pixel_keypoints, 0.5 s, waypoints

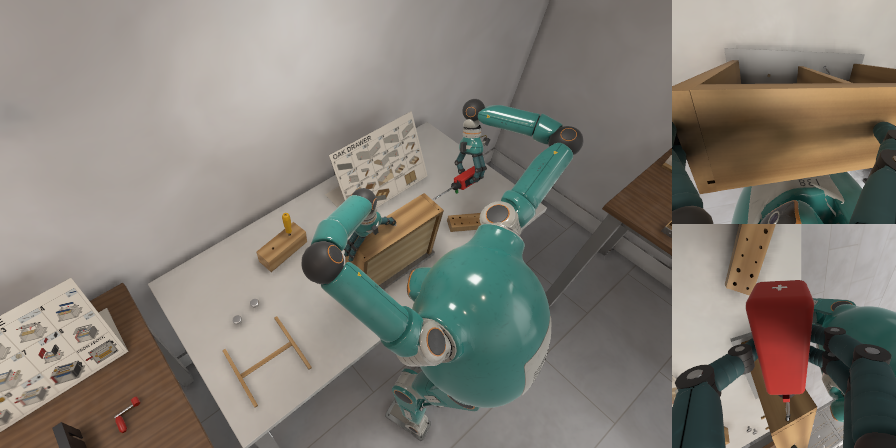R 471 -166 1526, 6 90 42, 52 33 -79, 35, tips 0 -27 145, 12 25 146, -12 25 146. L 114 52 1382, 17 49 86, 79 -58 18, 126, tips 0 91 135, 12 -91 135, -12 -92 135. Base. Camera 1403, -2 -60 -80

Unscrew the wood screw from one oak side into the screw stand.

R632379499626427495635432502t500543474i500465484m500465484 L530495500552503500517543500t500499501i500501501m500502501 B500500500
